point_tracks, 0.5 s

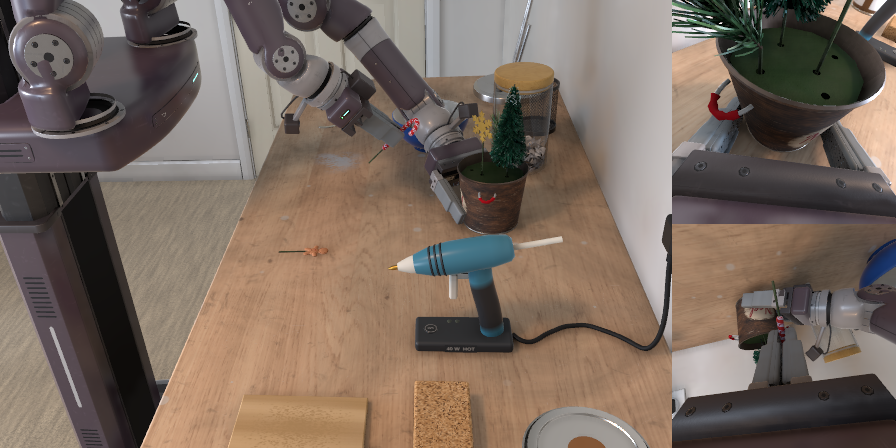R 88 -141 1104, 75 44 49, -13 -63 76, 6. L 243 -30 1151, 40 78 -48, -91 27 -31, 89. Camera 614, -8 -85 -52
0: (333.3, 92.2, 1.045)
1: (392.7, 137.4, 1.094)
2: (389.4, 128.4, 1.114)
10: (449.4, 150.7, 1.209)
11: (455.4, 213.6, 1.134)
12: (512.1, 196.1, 1.168)

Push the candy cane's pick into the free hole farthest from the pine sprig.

0: (355.3, 110.2, 1.018)
1: (430.2, 130.7, 1.053)
2: (426.1, 124.2, 1.069)
10: (449.5, 150.7, 1.209)
11: (456.6, 213.2, 1.135)
12: (511.1, 196.5, 1.167)
